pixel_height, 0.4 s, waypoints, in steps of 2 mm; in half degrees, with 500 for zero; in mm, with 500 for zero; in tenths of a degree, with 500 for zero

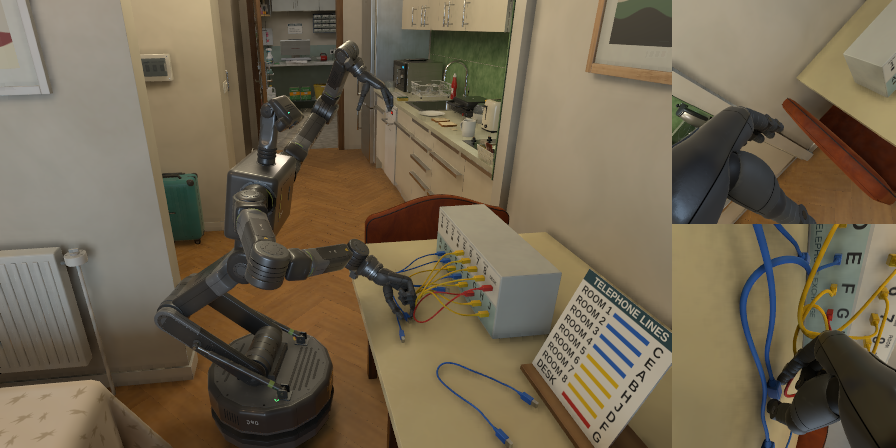R 184 749 1070, 25 65 -71, 95 0 33, 9, tips 15 29 125, 15 63 126, 6 43 74, -10 40 66, -21 39 59. L 139 291 1748, 0 100 0, -99 0 15, 96, tips 15 12 123, 21 -106 124, 4 -106 125, -13 -107 122, -28 -104 102. Base. Camera 1557, -1 40 92, 100 2 0

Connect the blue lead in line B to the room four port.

R405313402500500500501t500501500i499500500m500500500r500500500l500500501 L373107633500500500500 B500499500
